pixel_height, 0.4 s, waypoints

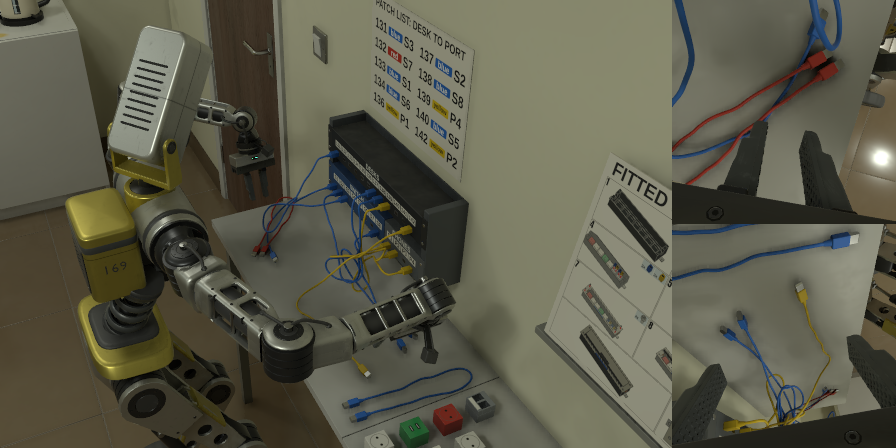R 125 1060 1130, -22 85 48, -90 0 -43, 100. L -216 1117 1743, 14 96 -25, -87 0 -48, 28. Base. Camera 1245, 0 57 82, 100 0 0

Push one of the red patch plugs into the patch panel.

R399332185500500500500 L258199118486551496500 B500500500
